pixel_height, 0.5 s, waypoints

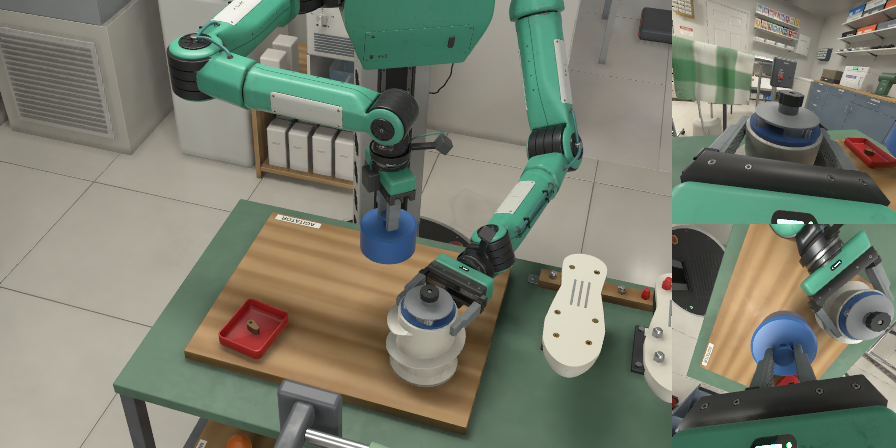R 85 948 1147, 0 100 1, 35 1 -94, 28. L 151 1043 1007, -63 0 -78, -78 0 63, 98. Base. Camera 1184, 0 64 77, 100 1 0

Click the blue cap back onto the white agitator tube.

R428241282499500500490 L428313140500500499482 B500500500
